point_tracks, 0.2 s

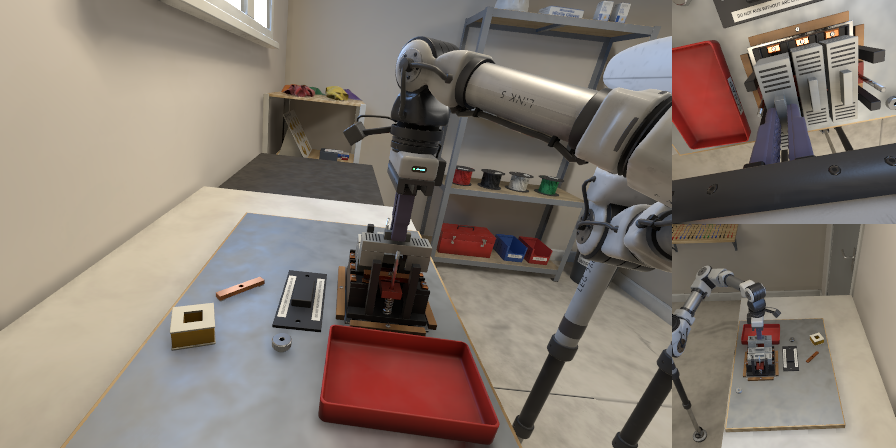R 94 9 521, -10 92 38, 3 -38 93, 9. Base. Camera 364, 10 -92 -38
0: (412.3, 149.4, 0.475)
1: (398.7, 233.1, 0.507)
2: (396.1, 225.5, 0.534)
base: (0.000, 0.000, 0.000)

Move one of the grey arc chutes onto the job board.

0: (411.5, 116.3, 0.450)
1: (396.9, 205.5, 0.485)
2: (395.0, 201.0, 0.504)
